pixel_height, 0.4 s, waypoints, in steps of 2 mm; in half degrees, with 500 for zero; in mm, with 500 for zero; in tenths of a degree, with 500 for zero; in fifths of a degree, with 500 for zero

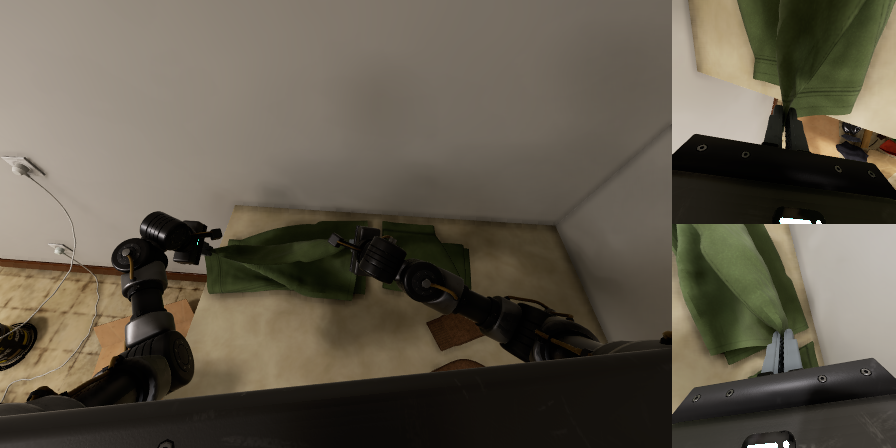R 47 641 380, -21 76 62, 15 -60 79, 3. L -386 727 410, 2 96 29, -7 29 -95, 6. Base. Head -5 55. Camera 1629, 0 82 57, 100 0 0

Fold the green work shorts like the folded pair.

R356236482492502492497 L210249446495500501501 B500500500
